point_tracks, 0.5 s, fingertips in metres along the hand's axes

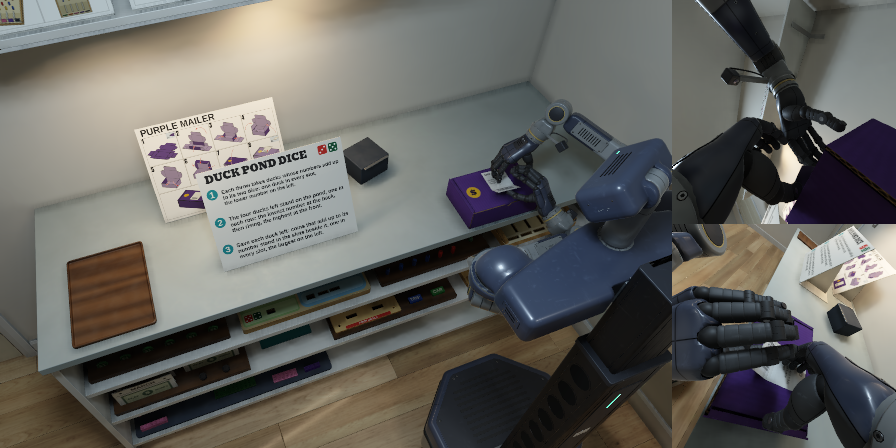R 552 -151 1664, 12 65 75, -98 20 -1, 78, tips 15 -1 124, 21 93 125, 4 92 124, -13 95 122, -27 95 107. L 535 -129 1604, -80 -33 50, -5 87 50, 60, tips 16 -9 125, 21 -84 125, 4 -84 125, -12 -85 122, -28 -86 110. Base. Camera 1290, -1 -64 -77
0: (516.9, 145.4, 1.575)
1: (527.2, 171.6, 1.665)
2: (496.5, 177.7, 1.664)
3 thumb: (0.015, -0.001, 0.124)
4 index: (0.021, 0.093, 0.125)
5 middle: (0.004, 0.092, 0.124)
6 ring: (-0.013, 0.095, 0.122)
7 little: (-0.027, 0.095, 0.107)
10: (552.9, 192.3, 1.544)
11: (510.0, 192.2, 1.624)
12: (515.8, 168.0, 1.584)
13 thumb: (0.016, -0.009, 0.125)
14 index: (0.021, -0.084, 0.125)
15 middle: (0.004, -0.084, 0.125)
16 ring: (-0.012, -0.085, 0.122)
17 little: (-0.028, -0.086, 0.110)
base: (0.000, 0.000, 0.000)

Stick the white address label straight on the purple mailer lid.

0: (515.1, 147.9, 1.583)
1: (527.8, 173.2, 1.671)
2: (495.6, 180.4, 1.673)
4 index: (0.021, 0.097, 0.125)
5 middle: (0.003, 0.098, 0.126)
10: (551.6, 191.8, 1.550)
11: (508.7, 187.8, 1.626)
12: (516.1, 165.1, 1.578)
13 thumb: (0.014, -0.009, 0.124)
15 middle: (0.004, -0.085, 0.125)
